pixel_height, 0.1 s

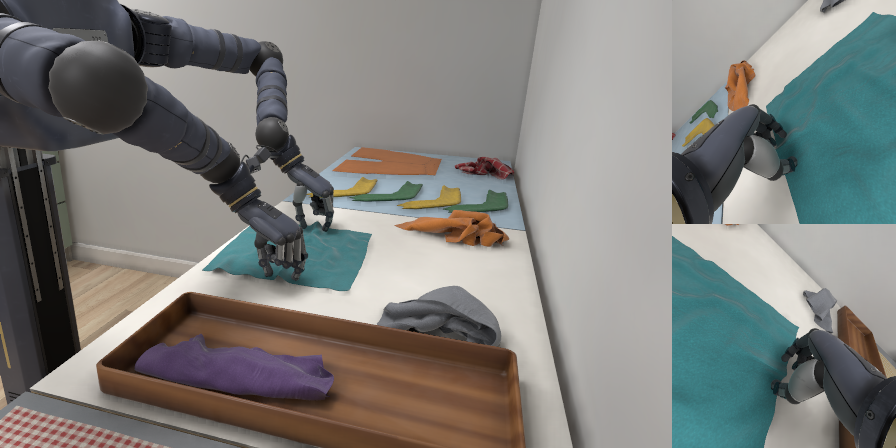R -84 385 803, 1 100 0, 97 -1 -26, 20, tips 15 24 124, 15 74 125, 6 44 74, -10 41 66, -22 40 59. L -36 386 1052, 1 100 0, -96 1 26, 20, tips 15 -23 124, 15 -73 125, 6 -43 74, -10 -40 66, -21 -40 59. Base. Camera 401, 1 34 94, 100 -4 0

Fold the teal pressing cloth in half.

R280272011500500500480t502516497i502484497m500500498r500500497l501500498 L313225012500500500480t502484497i502516497m500500498r500500497l500500498 B500500500
